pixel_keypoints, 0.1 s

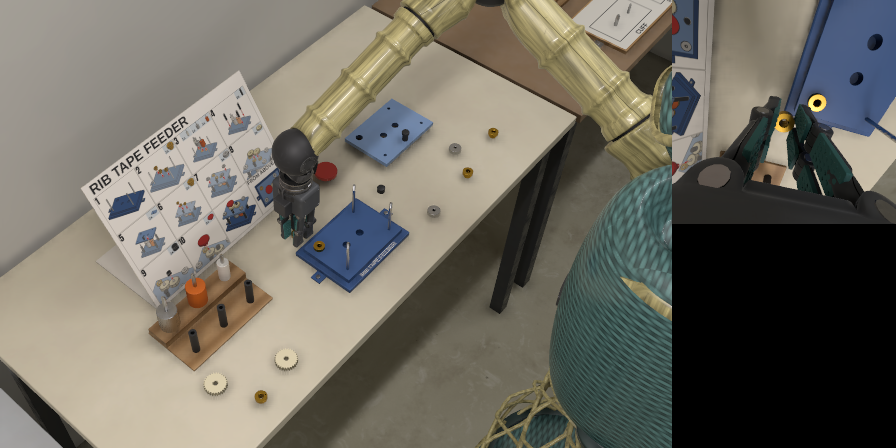R -80 12 1798, -2 63 78, 76 52 -40, 20. Base. Camera 1486, 0 -63 -78

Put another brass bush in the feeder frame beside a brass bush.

R484443494479495493491507495 B500500500
